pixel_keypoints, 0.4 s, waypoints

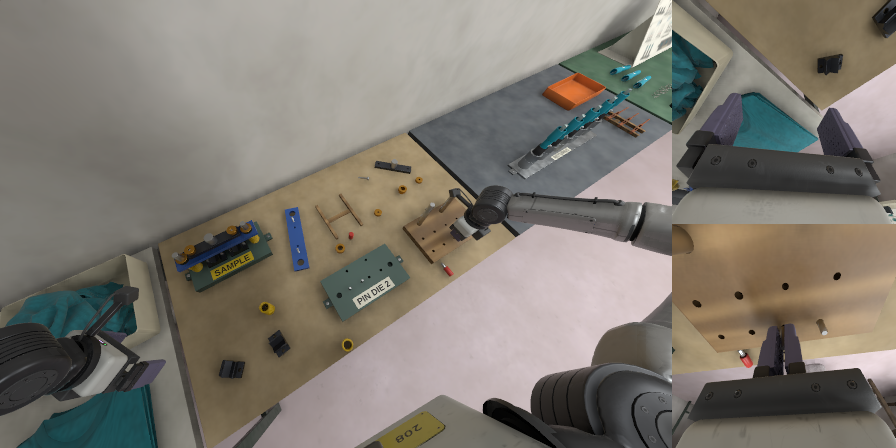R 390 32 712, 0 46 89, 86 -45 23, 6. L -382 250 420, 0 46 89, 90 38 -20, 94. Base. Head -24 62. Camera 700, 0 -46 -89

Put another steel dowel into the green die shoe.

R639478388614511407619508405 L228705500 B500500500
